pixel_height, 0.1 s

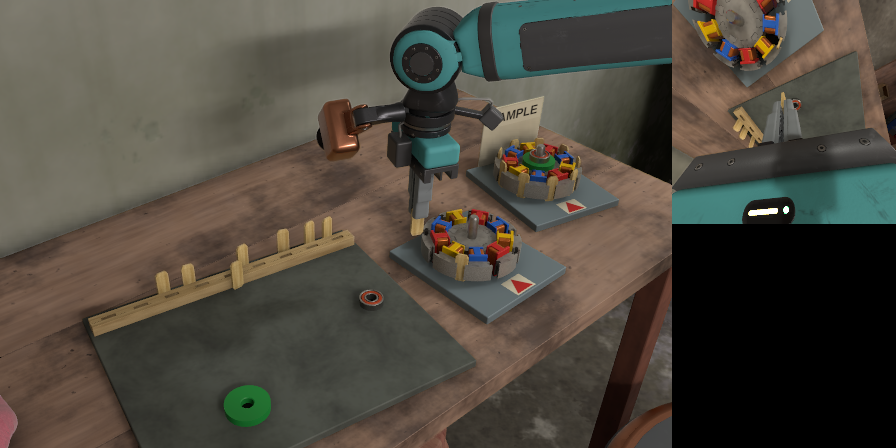R 114 555 837, 0 100 0, 32 0 -95, 3. Camera 710, 0 57 82, 100 0 0

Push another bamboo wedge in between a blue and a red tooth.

R469207147500499500497
